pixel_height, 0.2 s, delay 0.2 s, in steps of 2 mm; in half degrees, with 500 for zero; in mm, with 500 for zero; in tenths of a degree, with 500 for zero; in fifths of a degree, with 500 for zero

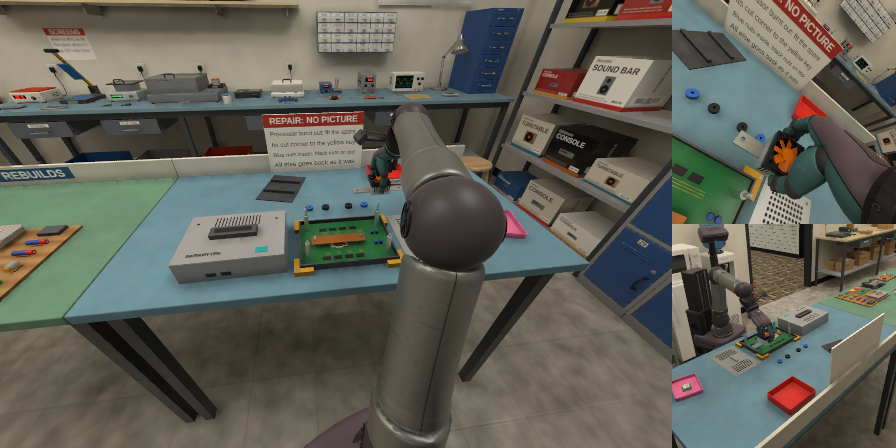R 130 355 669, 0 100 -1, -13 1 99, 50, tips 15 14 124, 24 80 125, 7 80 125, -10 42 56, -22 42 51. Base. Head -24 37. Camera 1341, 0 61 80, 100 0 0

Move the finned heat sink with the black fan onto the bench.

R394187464501500500485t502527495i499486498m499487497r499500500l501499501 B500500500
